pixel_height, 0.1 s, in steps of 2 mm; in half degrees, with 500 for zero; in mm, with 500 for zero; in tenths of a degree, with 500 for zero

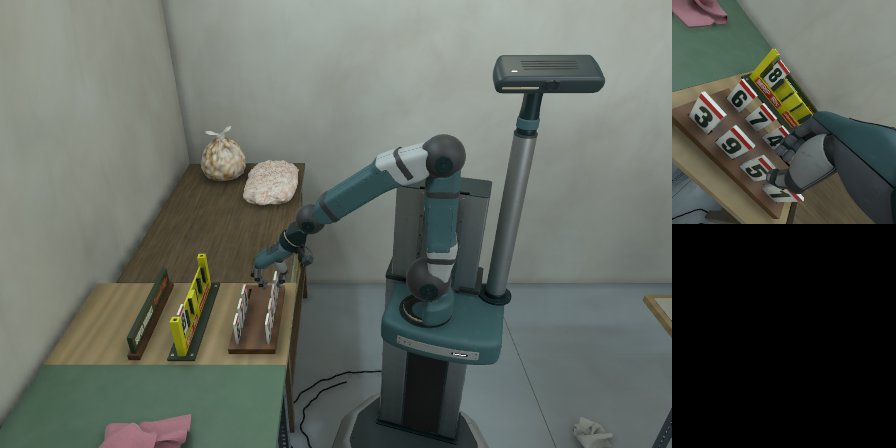R -184 850 1091, 0 99 12, -100 0 -2, 23, tips 15 28 124, 21 66 126, 5 66 125. Base. Camera 1803, -1 52 85, 100 1 0

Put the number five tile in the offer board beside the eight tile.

R271288468500500500501t500500499i500500500m500500500 B500500500
